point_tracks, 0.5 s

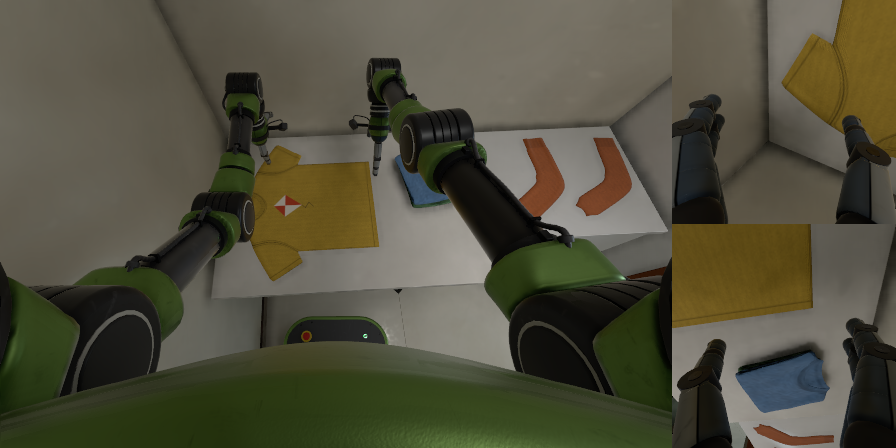R 121 -230 910, 0 40 91, 0 -91 40, 126, tips 0 -75 146, 12 74 147, -12 74 147. L -223 -280 931, 0 -8 100, 0 100 8, 126, tips 0 75 145, 12 -74 147, -12 -74 147. Base. Camera 1657, 0 -40 -92
0: (378.4, 123.4, 0.801)
1: (374.5, 170.0, 0.881)
2: (371.9, 132.6, 0.940)
3: (0.000, -0.075, 0.146)
4: (0.012, 0.074, 0.147)
5: (-0.012, 0.074, 0.147)
10: (256.4, 127.7, 0.812)
11: (266.9, 159.7, 0.937)
12: (265.9, 113.8, 0.925)
13: (0.000, 0.075, 0.145)
14: (0.012, -0.074, 0.147)
15: (-0.012, -0.074, 0.147)
base: (0.000, 0.000, 0.000)

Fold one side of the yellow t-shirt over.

0: (377.0, 125.4, 0.810)
1: (367.4, 168.8, 0.898)
2: (373.4, 132.8, 0.947)
3: (0.000, -0.066, 0.148)
4: (0.012, 0.068, 0.149)
5: (-0.012, 0.068, 0.149)
10: (255.3, 129.1, 0.812)
11: (261.8, 160.1, 0.935)
12: (269.4, 118.4, 0.929)
13: (0.000, 0.065, 0.149)
14: (0.012, -0.066, 0.149)
15: (-0.012, -0.066, 0.149)
